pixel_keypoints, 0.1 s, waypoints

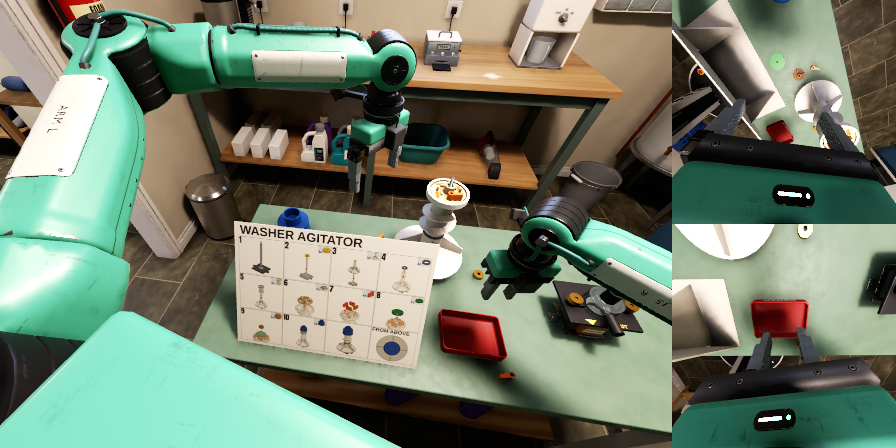R 337 143 597, 0 68 73, 100 -1 1, 38. L 79 -105 588, 0 69 72, 72 -50 48, 110. Base. Camera 700, 0 -68 -73

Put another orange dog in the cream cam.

R697599494655644492681643495 L544339499558403502515444497 B500500500
